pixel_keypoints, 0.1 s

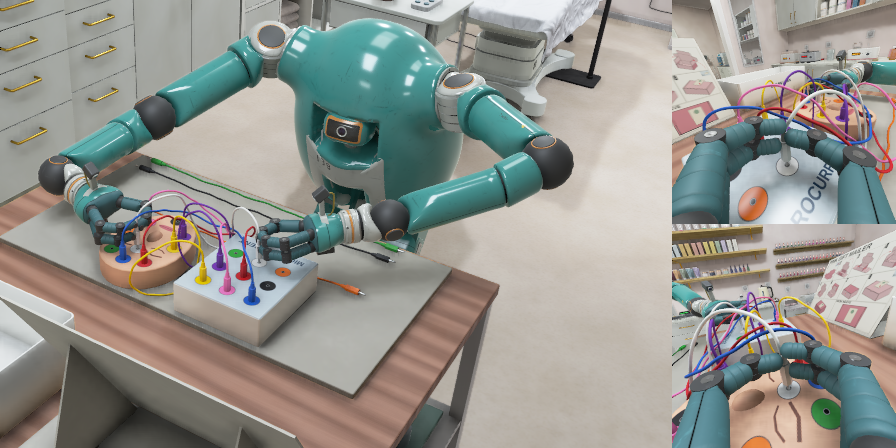R -342 11 1467, 75 43 -50, -66 43 -62, 1, tips 0 -10 129, 12 5 130, -12 12 130. L -134 30 1434, -97 15 -19, -24 -41 88, 0, tips 0 9 130, 12 -6 130, -12 -9 131. Base. Camera 912, 9 -84 -53

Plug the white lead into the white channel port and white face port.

R261470502307510501299516503t500510493i500492495m500492496 L489513503419526503421534503t500493495i500504498m500508496
